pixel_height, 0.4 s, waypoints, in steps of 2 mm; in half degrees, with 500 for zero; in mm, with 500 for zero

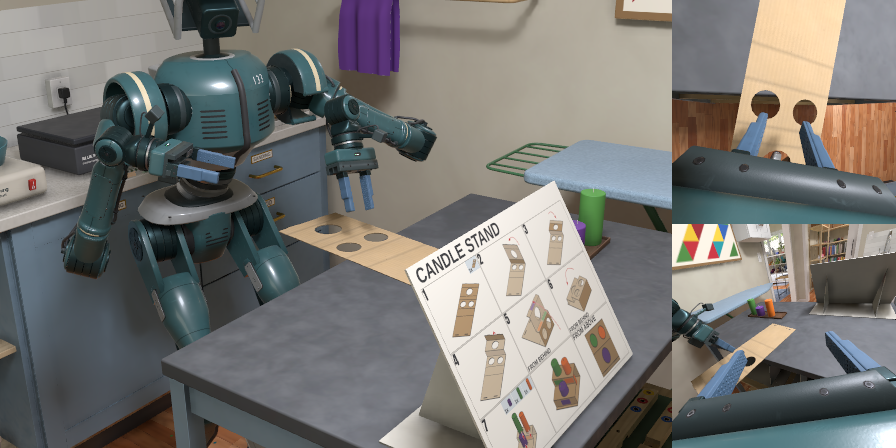R -227 457 1515, 97 20 -14, -13 -6 -99, 110. L 35 604 1712, 16 90 -40, -75 -15 -64, 46. Camera 1498, -1 35 94, 100 3 0

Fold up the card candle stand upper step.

R223172516513494502460 L358211441508500501500
